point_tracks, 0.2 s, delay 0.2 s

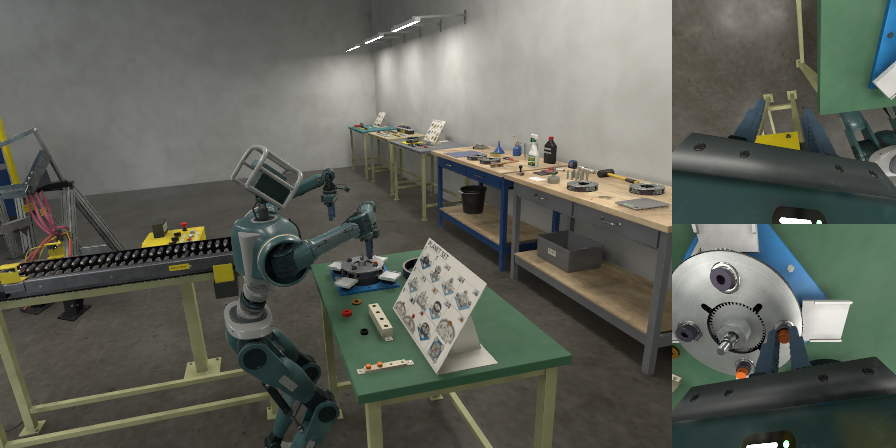R 149 130 1995, 7 95 31, 36 -31 88, 14. L -19 -38 2242, 8 95 29, -19 30 -93, 50. Base. Camera 819, -8 -95 -29
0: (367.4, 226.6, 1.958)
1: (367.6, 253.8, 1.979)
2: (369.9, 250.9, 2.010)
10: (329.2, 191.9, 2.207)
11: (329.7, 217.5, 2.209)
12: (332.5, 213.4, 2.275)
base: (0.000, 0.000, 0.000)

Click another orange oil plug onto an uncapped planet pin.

0: (367.9, 226.9, 1.959)
1: (367.7, 254.6, 1.974)
2: (370.7, 250.8, 2.015)
10: (329.5, 192.0, 2.208)
11: (330.0, 217.6, 2.210)
12: (332.8, 213.5, 2.276)
